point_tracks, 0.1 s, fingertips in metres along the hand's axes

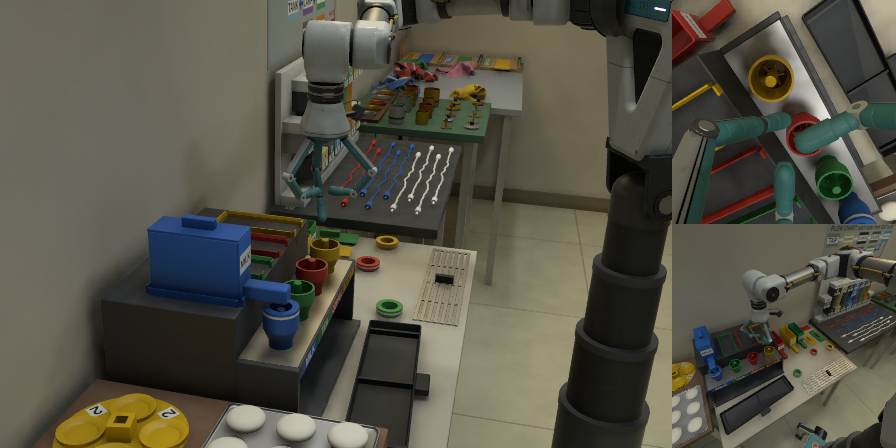R -23 -15 1328, -3 93 38, 29 37 -88, 9, tips 0 1 200, 14 8 147, -14 8 146. Base. Camera 742, 3 -93 -37
0: (323.3, 147.8, 1.283)
1: (319.4, 211.4, 1.341)
2: (323.9, 217.3, 1.315)
3 thumb: (0.000, 0.001, 0.200)
4 index: (0.014, 0.008, 0.147)
5 middle: (-0.014, 0.008, 0.146)
base: (0.000, 0.000, 0.000)

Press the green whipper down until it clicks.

0: (321.2, 153.4, 1.263)
1: (316.5, 216.6, 1.324)
2: (321.0, 223.3, 1.299)
3 thumb: (0.000, 0.000, 0.200)
4 index: (0.013, 0.008, 0.146)
